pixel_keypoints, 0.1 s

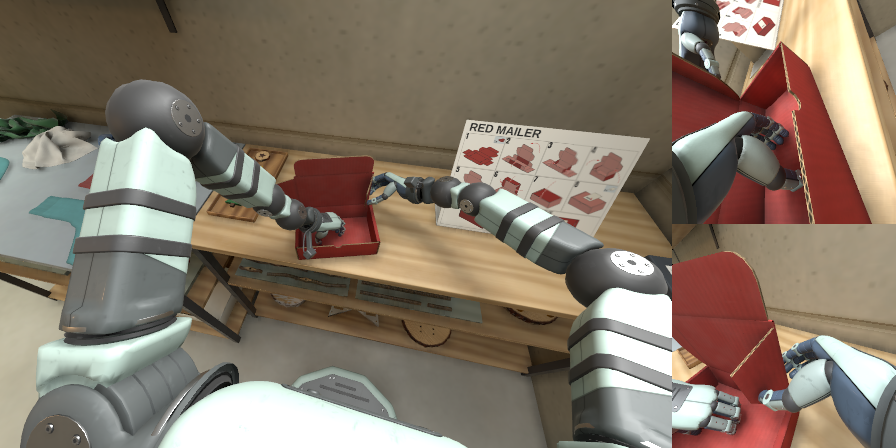R 90 -82 675, -82 41 41, -10 -79 60, 37, tips 13 12 105, 18 60 105, 4 61 105, -10 62 102. L -19 39 717, -5 51 86, -86 41 -29, 52, tips 12 -7 104, 18 -72 105, 3 -71 105, -11 -71 102. Base. Head 14 53. Camera 1392, 0 -60 -80

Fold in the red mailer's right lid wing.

R568421504529463508527445499t500506500i500495500m500495500r500495500 L494489515483529513501516510t504497500i500501500m500500500r500500500 B500500500 E500500
